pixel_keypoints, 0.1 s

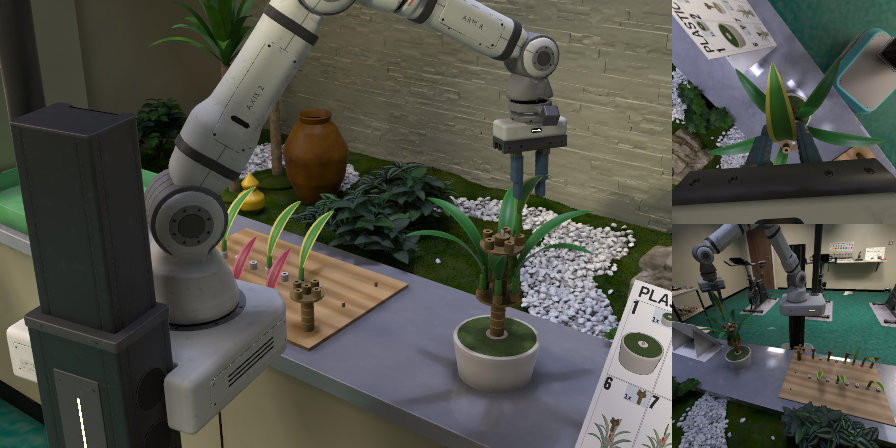R 321 -57 1581, 5 95 32, -97 13 -22, 29. Base. Camera 999, -2 -91 -41

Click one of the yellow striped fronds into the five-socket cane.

R690342500695447498684449502 B500500500
